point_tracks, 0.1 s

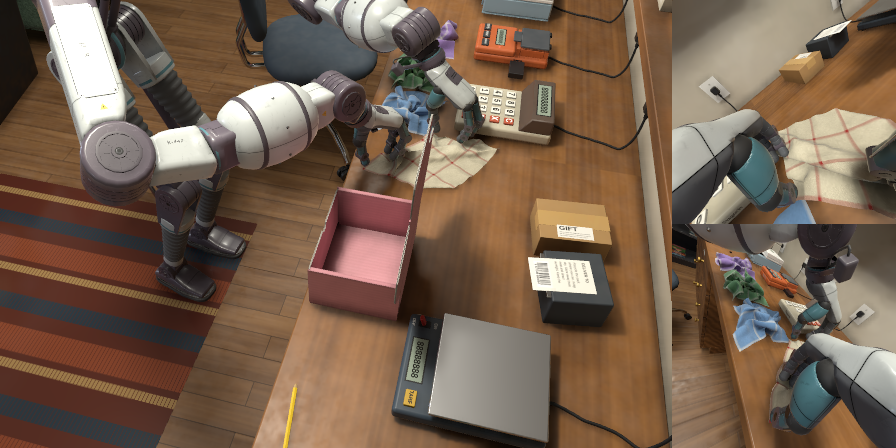R 98 -163 1427, 1 66 75, 87 -37 32, 46, tips 21 24 153, 30 91 155, 5 91 155. L 274 -226 1482, 1 67 74, -88 -34 32, 46, tips 21 -25 153, 30 -91 154, 6 -91 154. Base. Camera 1743, 0 -66 -75
0: (379.6, 111.7, 1.337)
1: (364.9, 157.7, 1.416)
2: (389.3, 148.1, 1.437)
3: (0.021, 0.024, 0.153)
4: (0.030, 0.091, 0.155)
5: (0.005, 0.091, 0.155)
10: (455.1, 88.0, 1.392)
11: (435.8, 125.4, 1.492)
12: (461.6, 133.4, 1.471)
13: (0.021, -0.025, 0.153)
14: (0.030, -0.091, 0.154)
15: (0.006, -0.091, 0.154)
base: (0.000, 0.000, 0.000)

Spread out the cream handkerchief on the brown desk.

0: (379.4, 113.5, 1.341)
1: (364.7, 159.3, 1.420)
2: (389.1, 149.6, 1.441)
10: (455.2, 89.8, 1.396)
11: (436.0, 127.1, 1.496)
12: (461.7, 135.0, 1.475)
13: (0.021, -0.024, 0.153)
